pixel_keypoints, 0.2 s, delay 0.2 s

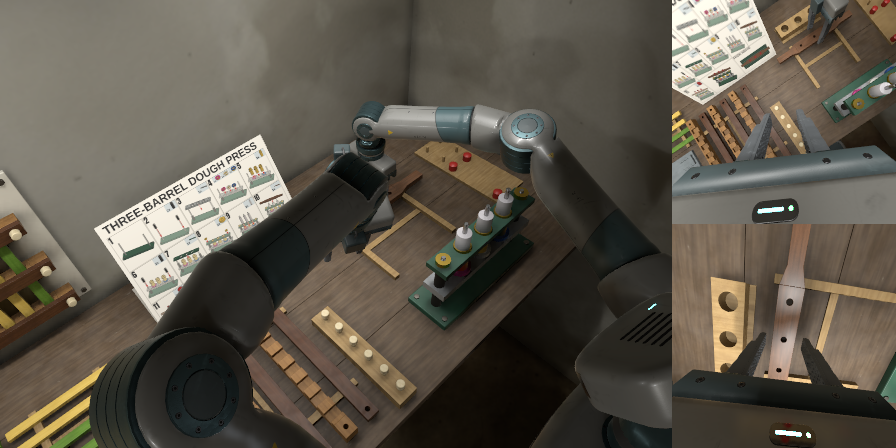R 93 -60 1316, 6 66 75, 66 53 -53, 66. L 11 45 875, -5 35 93, 96 -25 14, 47. Base. Camera 997, -6 -66 -75

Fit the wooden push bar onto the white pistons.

R534426516523463515545487515 L510501500 B500500500
